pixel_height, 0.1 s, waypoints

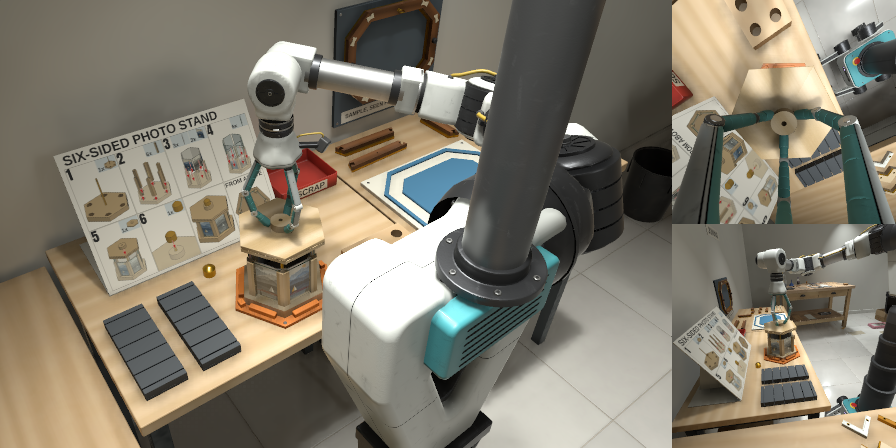R -87 752 901, 0 100 0, -41 0 -91, 34, tips 0 -24 199, 20 12 199, -20 12 199. Camera 937, 2 64 77, 100 -3 0

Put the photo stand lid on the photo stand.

R280224175499504500486t500514496i479489493m520489493
